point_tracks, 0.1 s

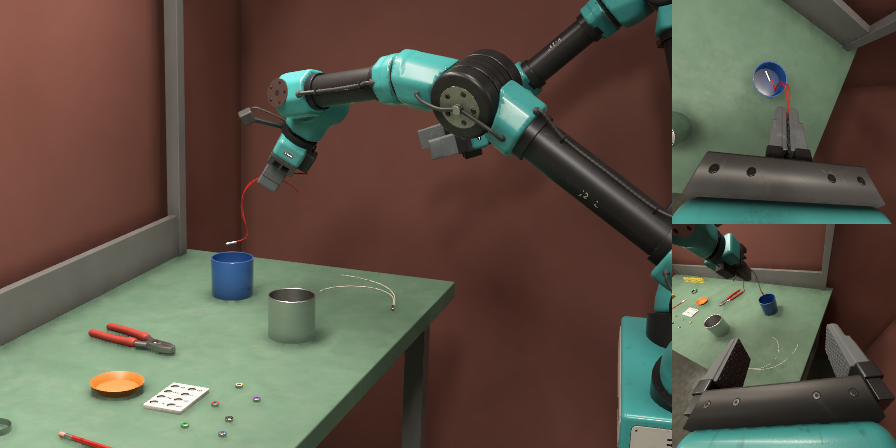R 187 -158 2204, -96 29 -5, -12 -26 96, 94. L -122 -79 2066, -51 74 43, 13 -43 89, 1. Camera 650, 2 -97 -24
0: (487.8, 125.3, 2.209)
1: (435.9, 148.1, 2.149)
2: (424.1, 137.1, 2.259)
10: (301.3, 129.5, 2.014)
11: (269.8, 177.8, 2.075)
12: (267.7, 182.4, 2.056)

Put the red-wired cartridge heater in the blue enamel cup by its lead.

0: (487.8, 125.3, 2.209)
1: (435.9, 148.1, 2.149)
2: (424.0, 137.1, 2.258)
10: (298.7, 128.8, 2.023)
11: (267.1, 176.8, 2.084)
12: (265.1, 181.1, 2.066)
